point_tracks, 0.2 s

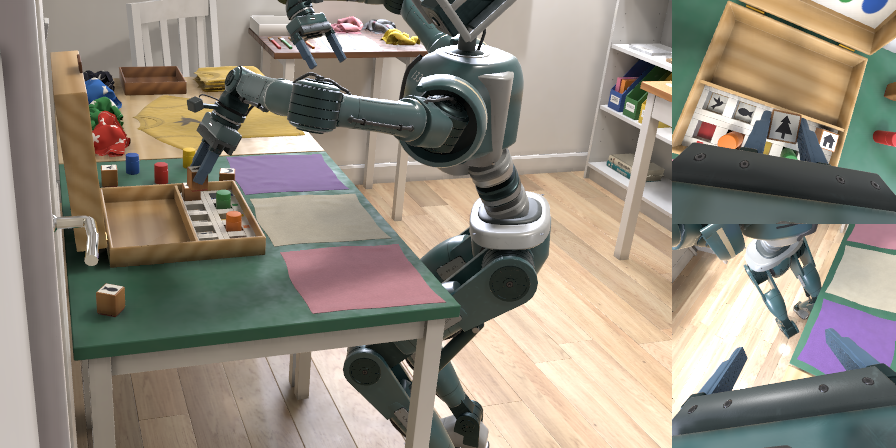R -23 -415 2187, 48 88 -6, -61 28 -74, 110. L -287 -103 1785, -48 86 17, -42 -40 82, 36. Base. Camera 1525, 6 -91 -41
0: (303.3, 18.2, 2.194)
1: (341.4, 55.5, 2.235)
2: (309.6, 62.8, 2.139)
10: (222.8, 121.9, 1.765)
11: (192.2, 168.3, 1.808)
12: (199.9, 177.7, 1.762)
base: (0.000, 0.000, 0.000)

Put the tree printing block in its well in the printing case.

0: (303.4, 18.2, 2.195)
1: (341.5, 55.6, 2.235)
2: (309.6, 62.8, 2.139)
10: (220.4, 121.0, 1.792)
11: (191.2, 165.9, 1.840)
12: (195.7, 174.8, 1.795)
